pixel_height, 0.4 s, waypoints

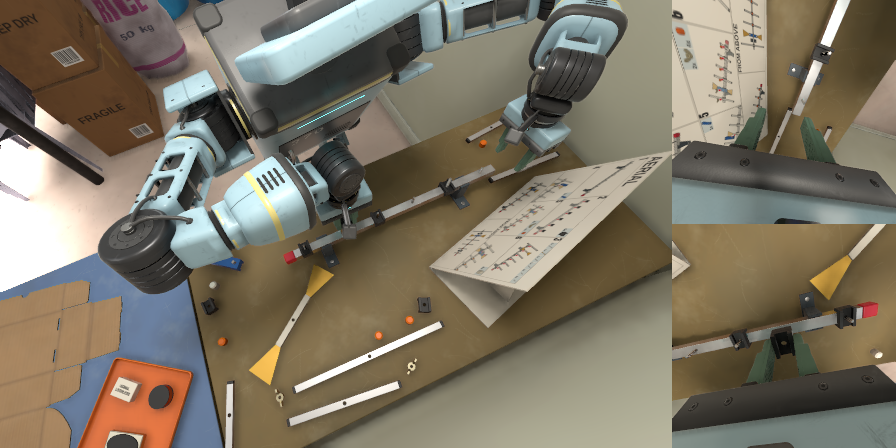R -35 628 291, 0 100 0, -92 0 -39, 27. L 337 577 413, 0 100 0, -47 0 88, 50. Base. Camera 779, -8 91 41, 100 9 0

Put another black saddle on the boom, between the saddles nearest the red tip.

R339223130500500500474 L480185186500529500500 B500500500
